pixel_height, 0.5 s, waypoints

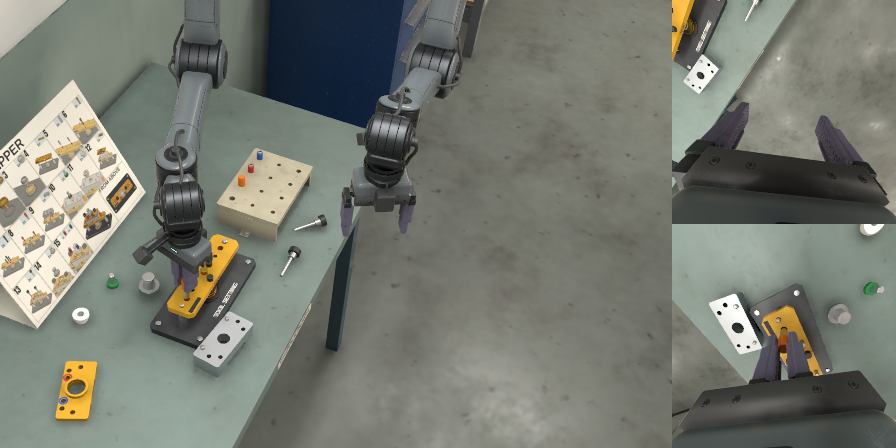R -171 1334 1125, 0 100 0, -81 0 59, 14. L 168 1168 1139, 0 100 0, 99 0 15, 94. Base. Camera 1461, 6 72 70, 100 -8 0

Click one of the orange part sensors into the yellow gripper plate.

R185284116500500500486 B500500500
